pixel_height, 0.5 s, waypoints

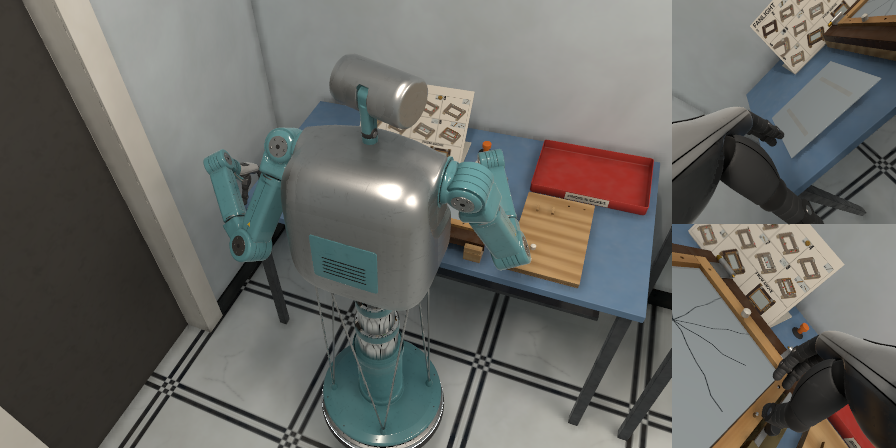R 354 1252 1338, 0 100 0, 17 0 99, 29, tips 15 24 124, 24 69 125, 6 69 125. L -388 1205 1349, 0 100 0, -43 0 -90, 96, tips 15 12 123, 21 -106 124, 4 -106 125. Base. Camera 1401, -7 72 69, 100 9 0

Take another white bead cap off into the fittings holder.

R446162144501482500500t500500500i500501500m500501499 L253189196500500500500 B500500500
